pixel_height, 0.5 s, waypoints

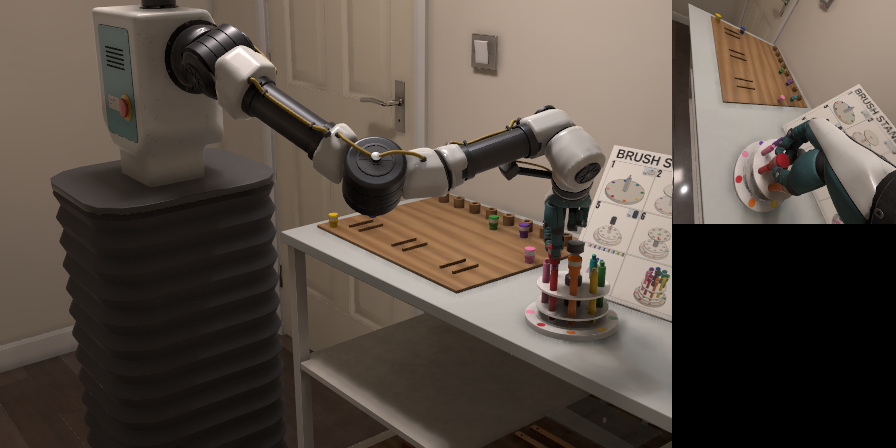R 367 535 1417, 1 100 4, 18 -4 98, 14, tips 15 33 124, 24 62 125, 6 63 124, -10 42 56, -22 41 51. Base. Camera 691, -1 32 95, 100 3 0

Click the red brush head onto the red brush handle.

R554253145500500500486t503525490i498487495m499489495r500500500l500500500 B500500500
